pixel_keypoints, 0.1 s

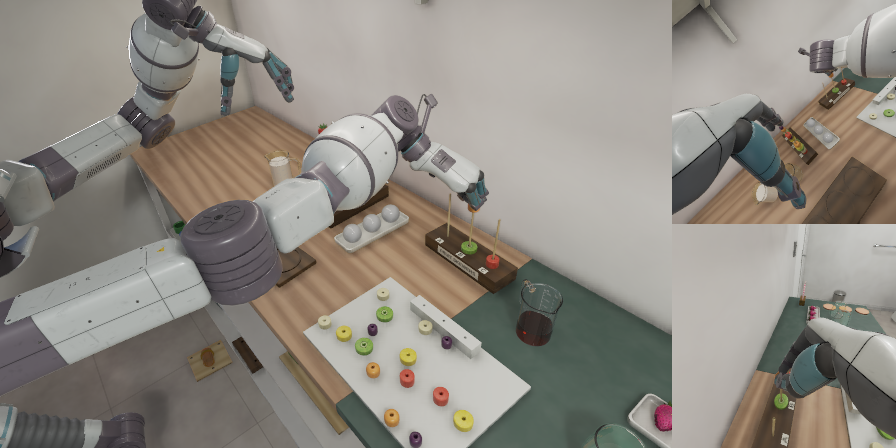R 298 -54 969, 49 50 71, 54 46 -70, 0, tips 24 48 152, 25 70 154, 9 53 89. L -176 -275 989, 11 79 60, -94 28 -19, 119, tips 21 14 152, 30 -130 154, 6 -130 154. Base. Camera 756, -11 -79 -60

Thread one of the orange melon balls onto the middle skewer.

R619419509631465508638471508t498506498i501492498m500500496 L409232501391326501451305501 B500500500
